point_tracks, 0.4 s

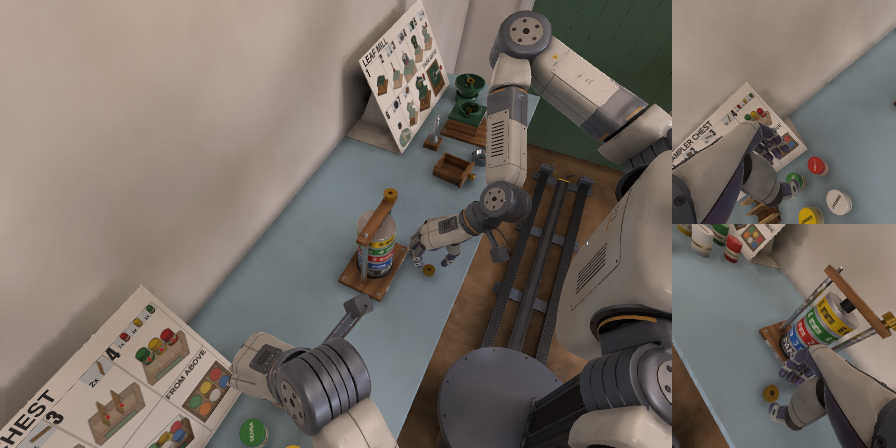R 218 85 881, 3 61 79, -100 -5 8, 40, tips 15 19 125, 21 74 125, 4 75 125, -13 75 122, -28 77 109. L -85 223 578, 3 61 79, 84 41 -35, 41, tips 15 -19 124, 21 -74 125, 4 -75 125, -13 -75 122, -28 -77 110. Base. Camera 1657, -3 -61 -79
0: (440.9, 229.1, 0.785)
1: (444.8, 261.5, 0.878)
2: (417.9, 259.9, 0.883)
3: (0.015, 0.019, 0.125)
4: (0.021, 0.074, 0.125)
5: (0.004, 0.075, 0.125)
6: (-0.013, 0.075, 0.122)
7: (-0.028, 0.077, 0.109)
10: (263.2, 343.2, 0.483)
11: (294.1, 384.4, 0.567)
12: (261.9, 362.3, 0.589)
13: (0.015, -0.019, 0.124)
14: (0.021, -0.074, 0.125)
15: (0.004, -0.075, 0.125)
16: (-0.013, -0.075, 0.122)
17: (-0.028, -0.077, 0.110)
base: (0.000, 0.000, 0.000)

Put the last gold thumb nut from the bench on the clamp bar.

0: (440.8, 229.6, 0.787)
1: (444.6, 262.0, 0.880)
2: (417.8, 260.5, 0.885)
10: (263.3, 343.6, 0.483)
11: (294.2, 384.7, 0.567)
12: (262.0, 362.5, 0.588)
17: (-0.028, -0.077, 0.109)
